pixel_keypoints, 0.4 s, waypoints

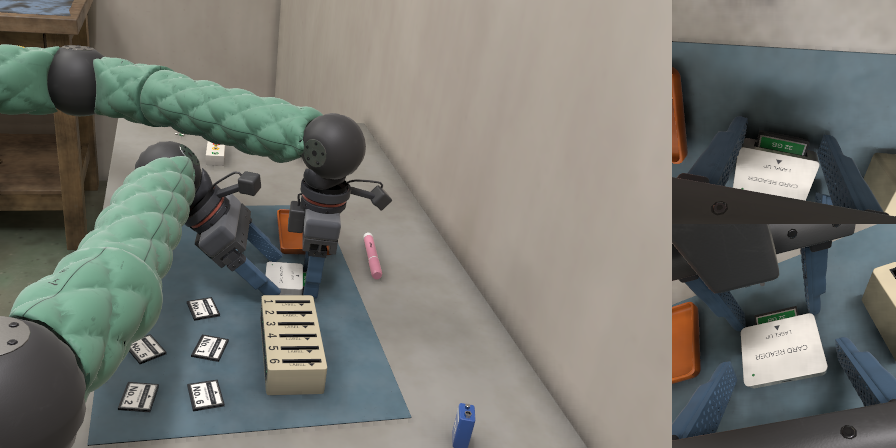R -95 70 1001, 63 66 40, 5 48 -87, 88. L -37 77 1009, -16 87 47, 4 48 -88, 63. Camera 567, 10 -87 -47

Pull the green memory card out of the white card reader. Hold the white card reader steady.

R378487500435551483434588518 L486469500475587518474563483
